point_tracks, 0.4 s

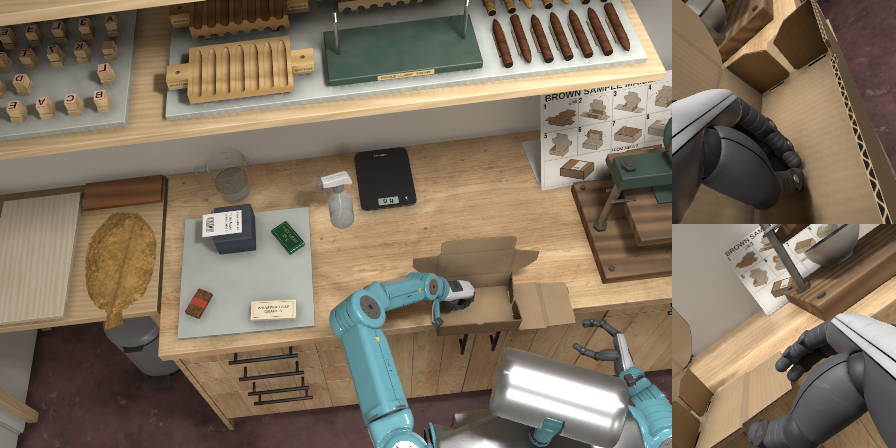R 634 286 1695, -81 -26 52, 51 -75 42, 55, tips 15 12 124, 21 81 125, 4 82 125. L 333 222 1795, 11 51 85, -91 40 -12, 1, tips 16 -40 122, 21 -54 123, 4 -57 124. Base. Camera 1676, -8 -53 -84
0: (631.3, 351.2, 1.633)
1: (577.1, 346.6, 1.680)
2: (587.4, 322.5, 1.711)
3: (0.015, 0.012, 0.124)
4: (0.021, 0.081, 0.125)
5: (0.004, 0.082, 0.125)
10: (460.0, 285.6, 1.693)
11: (454.5, 306.4, 1.794)
12: (461.2, 303.2, 1.797)
13: (0.016, -0.040, 0.122)
14: (0.021, -0.054, 0.123)
15: (0.004, -0.057, 0.124)
base: (0.000, 0.000, 0.000)

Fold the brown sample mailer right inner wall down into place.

0: (631.2, 350.8, 1.634)
1: (577.0, 346.2, 1.681)
2: (587.3, 322.1, 1.712)
4: (0.021, 0.082, 0.125)
10: (460.0, 287.8, 1.702)
11: (453.9, 308.7, 1.803)
12: (461.7, 305.1, 1.806)
13: (0.015, -0.037, 0.124)
14: (0.021, -0.056, 0.125)
15: (0.004, -0.058, 0.125)
